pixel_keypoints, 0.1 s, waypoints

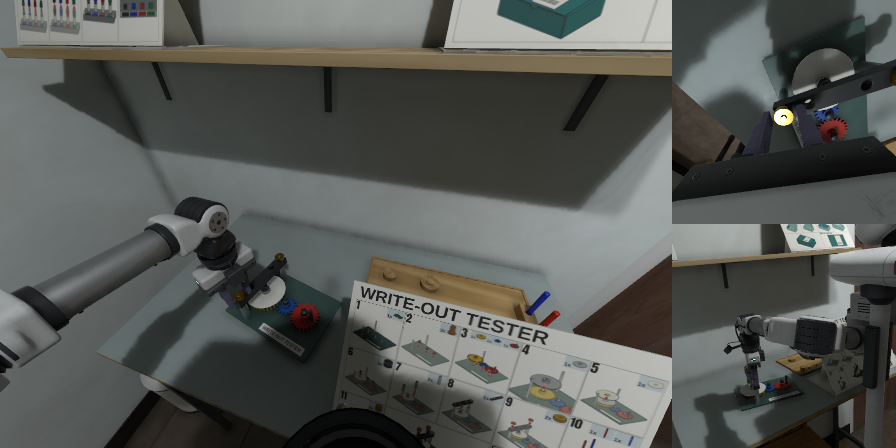R -228 165 536, 1 79 62, 61 -50 62, 34. Base. Camera 1474, 0 -78 -63

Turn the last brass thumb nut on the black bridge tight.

R386551500394618495410590506 B501501500
